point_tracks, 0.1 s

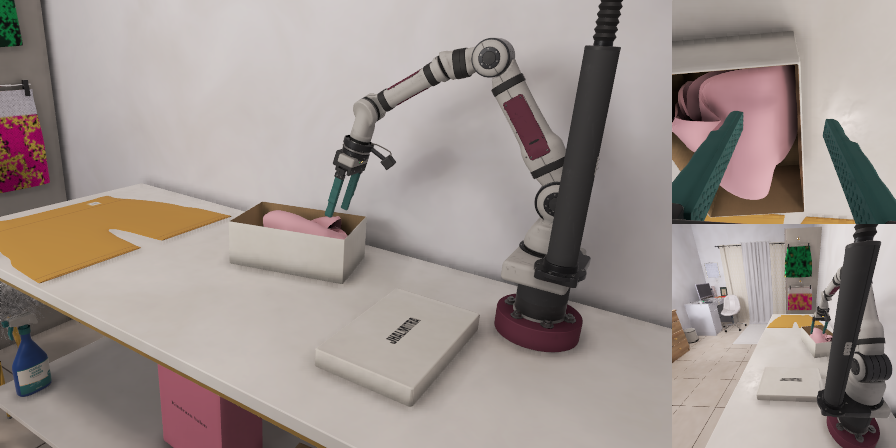R 4 -38 1292, -28 87 41, -48 24 -84, 68. Camera 1342, 4 -94 -33
0: (351.8, 160.6, 1.243)
1: (345.5, 203.1, 1.329)
2: (327.7, 211.0, 1.254)

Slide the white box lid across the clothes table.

0: (360.0, 167.4, 1.197)
1: (355.4, 212.5, 1.280)
2: (334.9, 220.2, 1.205)
